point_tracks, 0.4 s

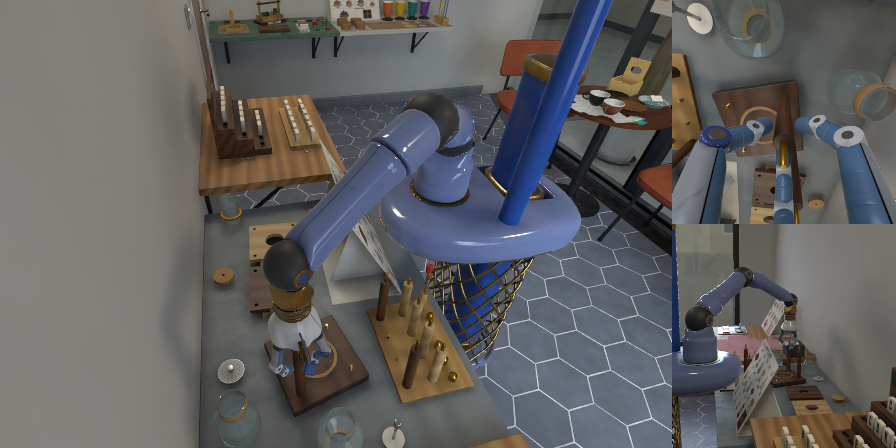R -71 251 717, -1 76 65, -98 -12 13, 29, tips 0 -22 146, 20 11 146, -19 11 146. Base. Camera 815, 2 -77 -64
0: (293.3, 318.6, 0.639)
1: (309.7, 359.4, 0.714)
2: (284.6, 355.0, 0.720)
3: (0.000, -0.022, 0.146)
4: (0.020, 0.011, 0.146)
5: (-0.019, 0.011, 0.146)
base: (0.000, 0.000, 0.000)

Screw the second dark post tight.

0: (293.6, 318.2, 0.639)
1: (307.3, 348.9, 0.729)
2: (286.6, 365.6, 0.702)
3: (0.000, -0.023, 0.146)
4: (0.019, 0.011, 0.146)
5: (-0.020, 0.011, 0.146)
